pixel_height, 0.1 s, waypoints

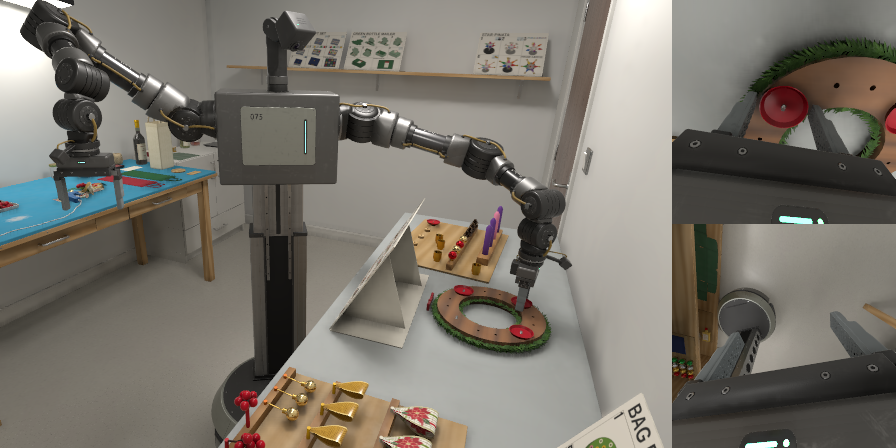R -572 331 973, 0 100 0, -99 0 -16, 110. L 546 605 1050, 0 100 0, -52 0 -85, 66. Base. Camera 645, 1 35 94, 100 -3 0

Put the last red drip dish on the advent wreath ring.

R092203314 L516279083500499500500 B500500500
